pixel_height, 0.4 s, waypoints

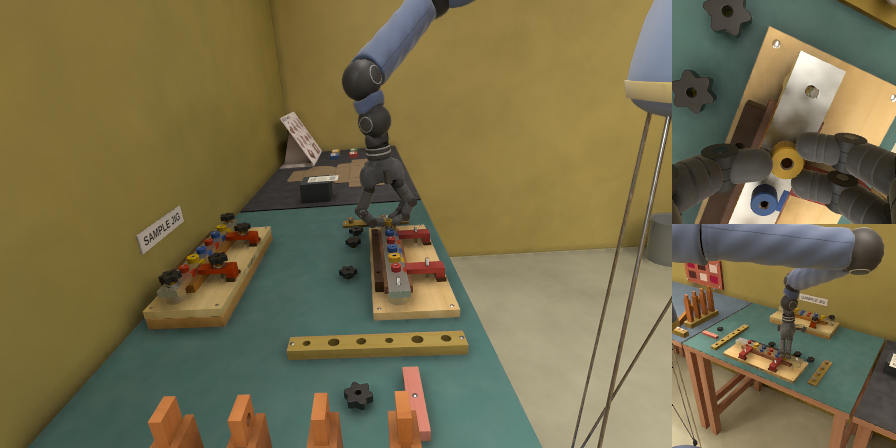R 102 362 908, 8 100 3, 96 -8 27, 15, tips 0 -20 157, 15 18 160, -15 17 160. Camera 426, -3 36 93, 100 9 0

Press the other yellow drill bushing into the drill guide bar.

R387226056500500500486t500508496i500489494m500492496
